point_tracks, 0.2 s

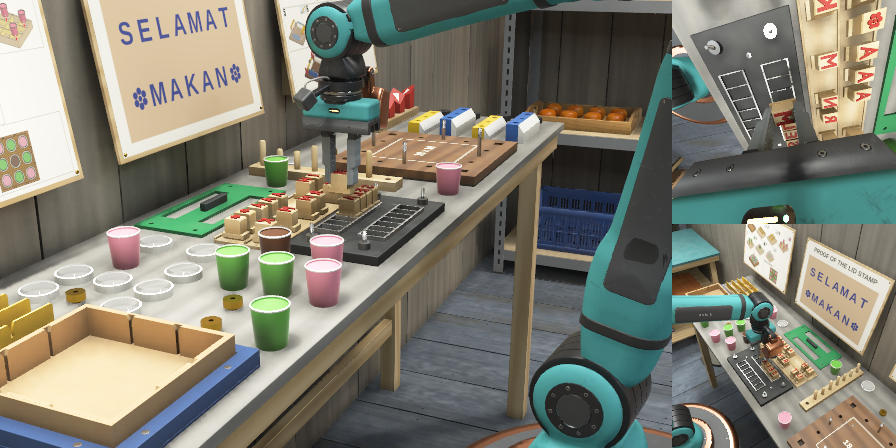R 9 -76 1387, 1 95 31, -90 -13 42, 27. Camera 455, -1 -95 -31
0: (340.1, 98.2, 1.349)
1: (354.2, 176.1, 1.377)
2: (327.0, 172.9, 1.397)

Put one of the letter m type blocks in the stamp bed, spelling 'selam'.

0: (341.3, 103.0, 1.351)
1: (353.0, 180.4, 1.381)
2: (331.0, 177.8, 1.397)
